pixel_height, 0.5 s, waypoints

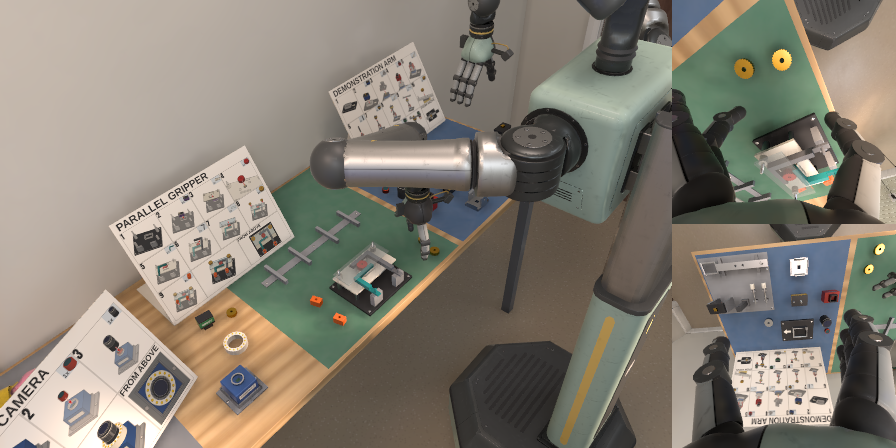R 312 756 1346, 0 100 0, -70 0 -72, 126, tips 0 -75 145, 23 74 147, 0 74 147, -23 74 147. L 122 1022 1044, 0 100 -1, 21 -1 -98, 93, tips 0 58 145, 23 -103 129, 0 -52 146, -23 -102 129. Base. Camera 1098, -6 67 74, 100 9 0

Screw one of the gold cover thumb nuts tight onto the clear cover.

R476086343i500500500m500500500r500500500 L434236064500522500466t500486500i500500500m500522500r500500500 B500500500
